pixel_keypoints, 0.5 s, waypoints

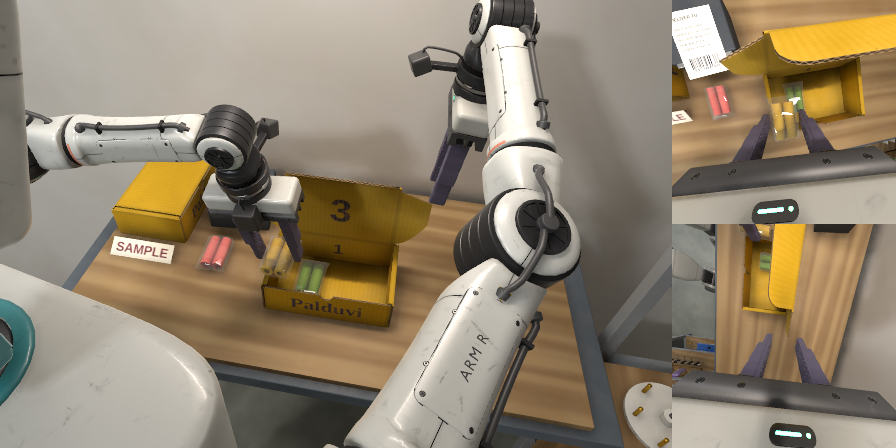R 162 -60 754, -14 69 71, 17 -69 71, 44. L -94 44 784, 14 57 81, 97 6 -22, 53. Base. Camera 1517, 4 -71 -71

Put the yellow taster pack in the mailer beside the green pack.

R626345499601461500602423500 L503469513534534513494531512 B500500500
